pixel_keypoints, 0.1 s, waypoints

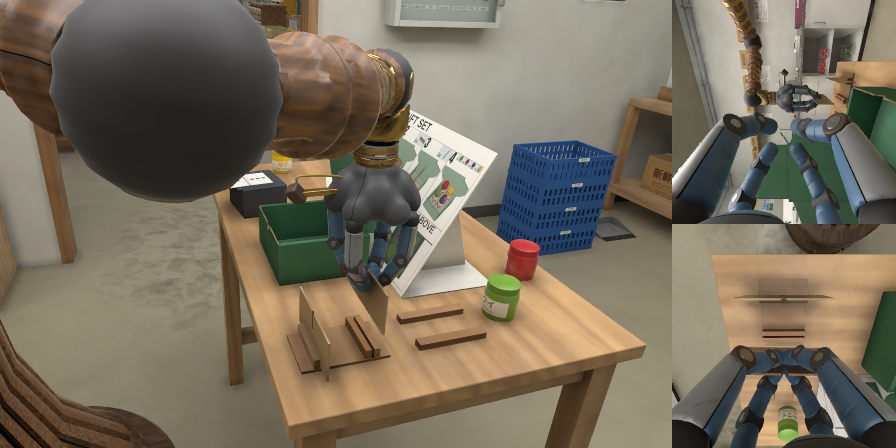R 45 80 751, -4 90 42, 45 -36 82, 5, tips 0 -12 178, 11 -1 178, -1 12 178, -12 1 178. L -115 -202 998, 32 41 -85, -70 71 8, 32, tips 0 26 179, 26 0 179, 0 -26 179, -25 0 179. Base. Camera 505, 4 -91 -42

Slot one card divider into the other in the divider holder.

R533413471518524502524514495t500510494i484501490m501485490r517497489 L432338473437373470453346471t500500499i500500500m500500500r500500500 B500500500
